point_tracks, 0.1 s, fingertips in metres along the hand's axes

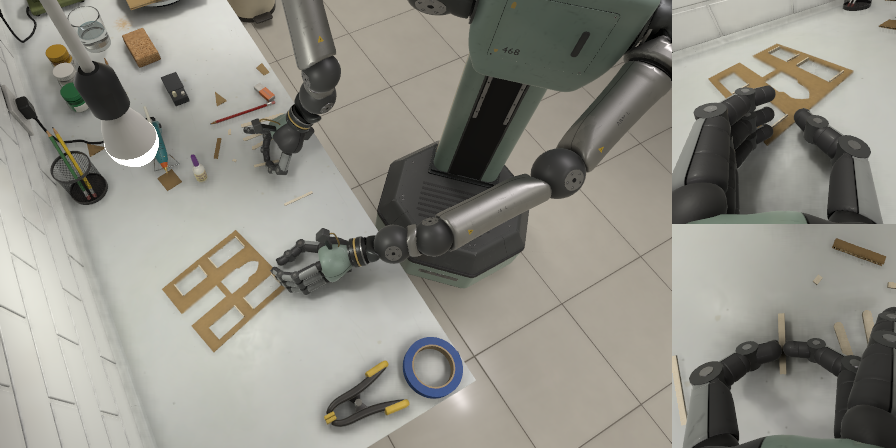R -166 -146 1141, -55 51 66, -36 -86 37, 1, tips 0 -12 129, 23 94 136, 0 7 130, -23 98 133. L -108 92 995, -95 23 23, -3 -77 64, 20, tips 0 20 145, 23 -18 147, 0 -18 147, -23 -18 146. Camera 962, 1 -46 -89
0: (290.0, 129.3, 1.062)
1: (266.7, 165.3, 1.137)
2: (264.0, 158.2, 1.144)
3 thumb: (0.000, -0.012, 0.129)
4 index: (0.023, 0.094, 0.136)
5 middle: (0.000, 0.007, 0.130)
6 ring: (-0.023, 0.098, 0.133)
10: (337.7, 255.3, 0.968)
11: (283.2, 259.6, 1.008)
12: (282.4, 275.5, 0.983)
13 thumb: (0.000, 0.020, 0.145)
14 index: (0.023, -0.018, 0.147)
15 middle: (0.000, -0.018, 0.147)
16 ring: (-0.023, -0.018, 0.146)

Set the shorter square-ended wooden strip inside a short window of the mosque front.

0: (289.9, 128.9, 1.060)
1: (266.6, 165.0, 1.135)
2: (264.0, 158.2, 1.143)
3 thumb: (0.000, -0.010, 0.128)
4 index: (0.023, 0.098, 0.133)
5 middle: (0.000, 0.006, 0.130)
6 ring: (-0.023, 0.096, 0.134)
10: (337.8, 257.0, 0.973)
11: (283.8, 261.1, 1.014)
12: (283.1, 277.1, 0.989)
13 thumb: (0.000, 0.019, 0.145)
16 ring: (-0.023, -0.018, 0.147)
